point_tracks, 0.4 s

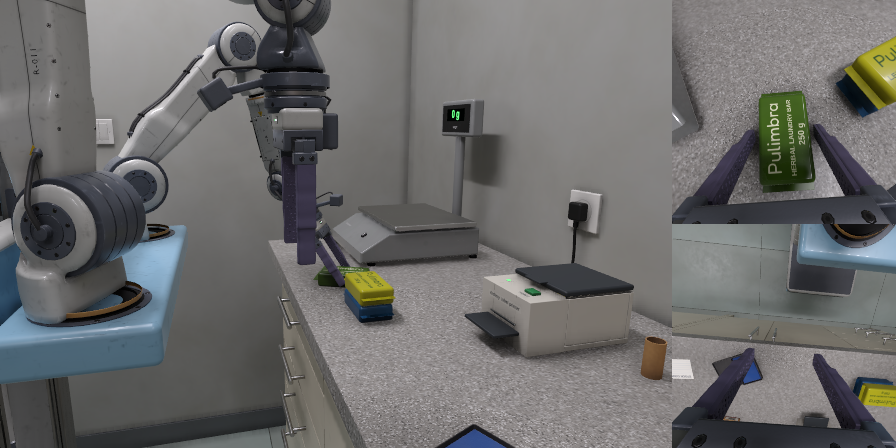R -40 19 508, 0 98 20, -25 -20 95, 80. L 18 113 1071, 53 84 8, -18 20 -96, 80. Camera 353, 0 -98 -20
0: (295.1, 126.6, 0.483)
1: (306.3, 252.3, 0.460)
2: (290.1, 230.5, 0.555)
10: (314.3, 228.4, 1.062)
11: (339.0, 279.9, 1.023)
12: (346.2, 266.6, 1.119)

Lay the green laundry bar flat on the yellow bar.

0: (295.1, 126.5, 0.483)
1: (306.2, 252.2, 0.460)
2: (290.1, 230.5, 0.555)
10: (314.7, 229.7, 1.062)
11: (339.3, 281.2, 1.023)
12: (346.5, 267.7, 1.119)
